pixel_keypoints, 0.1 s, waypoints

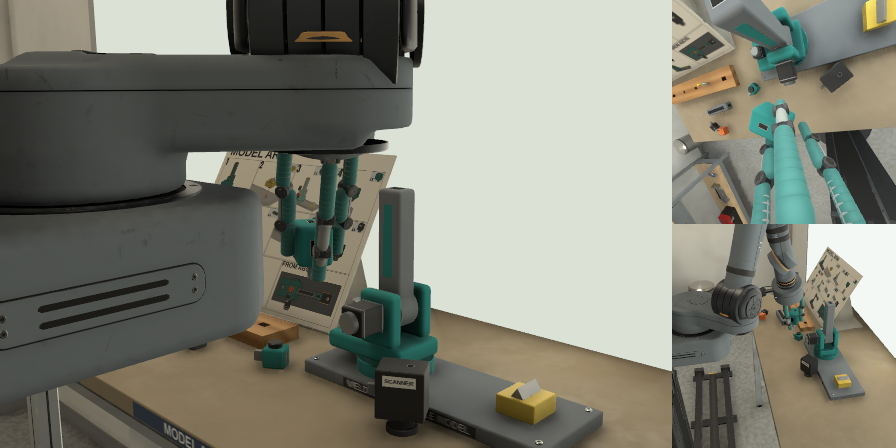R -24 30 799, -8 84 54, 94 25 -24, 48. Base. Camera 373, -1 -98 -19

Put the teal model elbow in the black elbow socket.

R499364509460500504514519511 B500500500
